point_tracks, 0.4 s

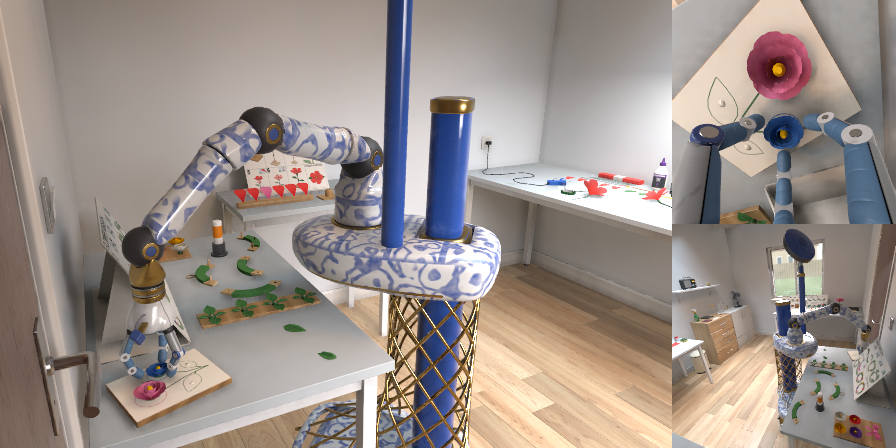R -354 281 985, -1 95 30, -90 -13 41, 51, tips 0 -33 147, 29 17 147, -29 17 147. Base. Camera 595, 0 -95 -30
0: (150.1, 310.0, 0.949)
1: (170.2, 369.1, 0.971)
2: (143.2, 360.2, 1.000)
3: (0.000, -0.033, 0.147)
4: (0.029, 0.017, 0.147)
5: (-0.029, 0.017, 0.147)
base: (0.000, 0.000, 0.000)

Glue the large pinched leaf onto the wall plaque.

0: (157.2, 296.7, 0.951)
1: (177.2, 356.1, 0.972)
2: (149.9, 347.5, 1.001)
5: (-0.030, 0.017, 0.147)
